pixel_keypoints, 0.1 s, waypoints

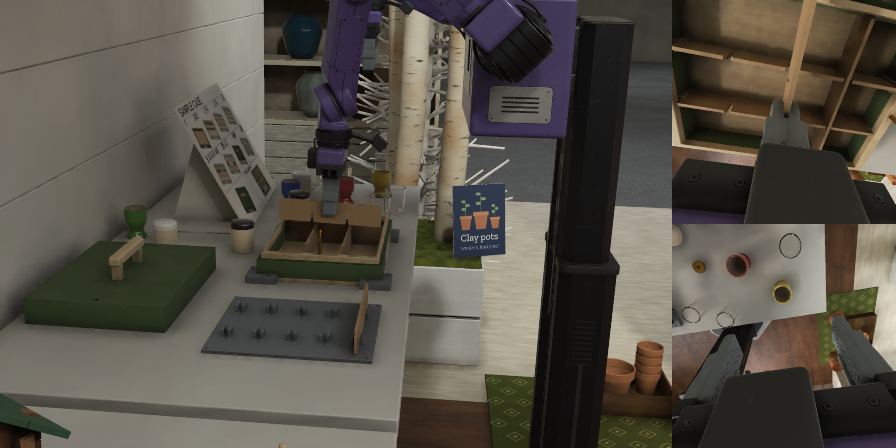R 81 -387 2100, -2 96 28, 10 -28 96, 94. L -12 -30 1680, -5 96 28, 12 -27 96, 3. Base. Camera 533, 2 -96 -28

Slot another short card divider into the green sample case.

R534182500531262499534255500 L496391502493480500492483504 B500500500
